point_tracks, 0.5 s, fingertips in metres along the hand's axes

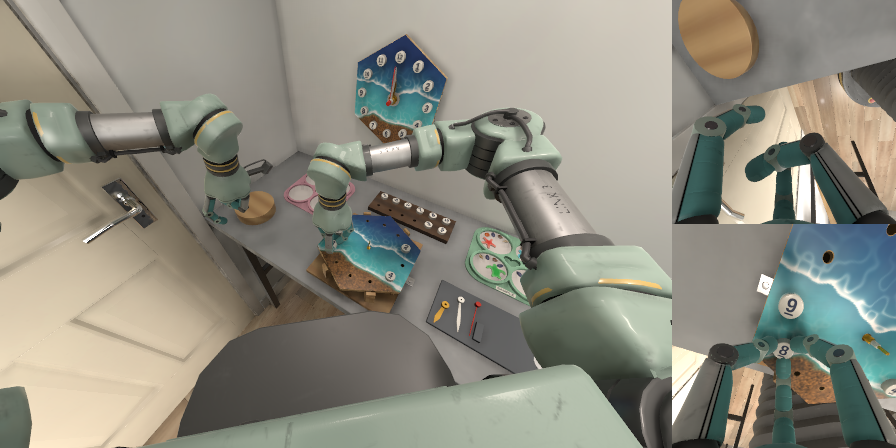R -8 49 600, 0 65 76, 76 50 -42, 17, tips 0 -17 146, 14 8 146, -15 8 146. L -248 -25 559, -18 58 79, 91 40 -9, 46, tips 0 -28 102, 28 -16 147, -28 -16 147. Base. Camera 559, 0 -65 -76
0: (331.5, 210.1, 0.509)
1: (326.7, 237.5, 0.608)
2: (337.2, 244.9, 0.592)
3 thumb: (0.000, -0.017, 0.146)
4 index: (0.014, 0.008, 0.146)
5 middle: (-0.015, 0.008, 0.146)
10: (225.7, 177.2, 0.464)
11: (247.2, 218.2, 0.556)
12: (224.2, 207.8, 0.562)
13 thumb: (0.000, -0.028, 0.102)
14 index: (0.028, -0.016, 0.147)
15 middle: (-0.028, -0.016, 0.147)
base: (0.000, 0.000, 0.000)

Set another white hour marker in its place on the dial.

0: (331.5, 208.6, 0.505)
1: (326.0, 235.9, 0.605)
2: (338.1, 244.3, 0.587)
3 thumb: (0.000, -0.020, 0.147)
4 index: (0.017, 0.009, 0.147)
5 middle: (-0.018, 0.010, 0.147)
10: (225.9, 177.2, 0.464)
11: (247.4, 218.2, 0.557)
12: (224.4, 207.7, 0.562)
14 index: (0.027, -0.016, 0.147)
15 middle: (-0.028, -0.017, 0.147)
